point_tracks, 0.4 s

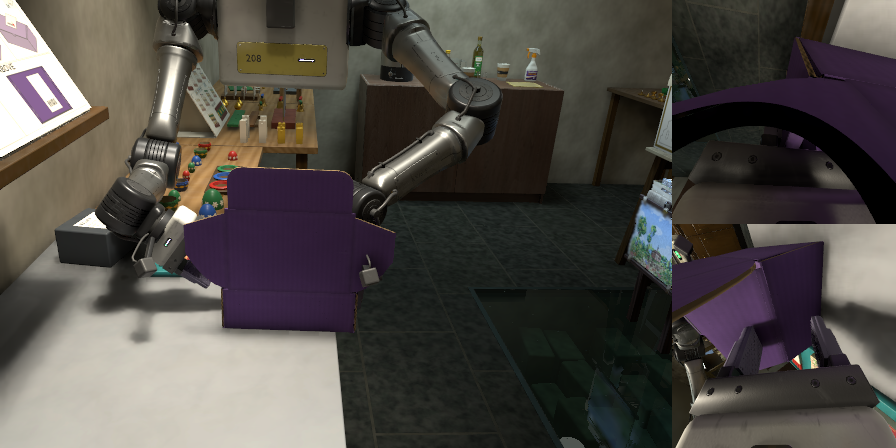R -205 67 953, 79 56 25, -61 73 30, 62. L 28 130 980, -4 92 38, -100 -4 -2, 9. Base. Camera 1340, 4 -92 -38
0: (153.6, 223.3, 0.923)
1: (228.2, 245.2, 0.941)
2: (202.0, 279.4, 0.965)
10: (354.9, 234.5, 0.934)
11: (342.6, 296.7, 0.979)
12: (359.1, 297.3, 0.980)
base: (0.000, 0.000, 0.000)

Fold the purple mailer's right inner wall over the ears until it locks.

0: (179.2, 214.7, 0.919)
1: (246.9, 250.3, 0.945)
2: (216.2, 276.4, 0.963)
10: (354.8, 234.5, 0.933)
11: (345.0, 296.7, 0.980)
12: (356.3, 297.1, 0.980)
